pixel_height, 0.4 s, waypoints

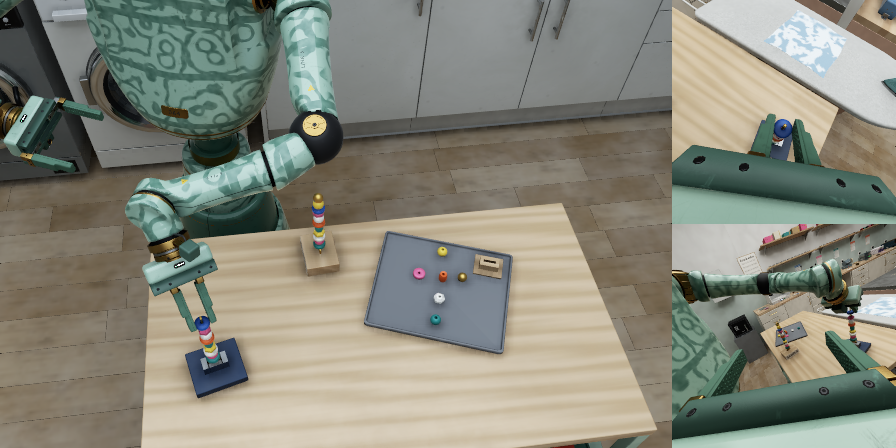R -461 887 861, 96 7 -25, -26 14 -96, 110. L -225 1005 555, 33 73 -61, -88 0 -48, 25. Base. Camera 1204, 0 80 60, 100 0 0

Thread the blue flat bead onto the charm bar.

R081139317 L201320192499502499497 B500500500
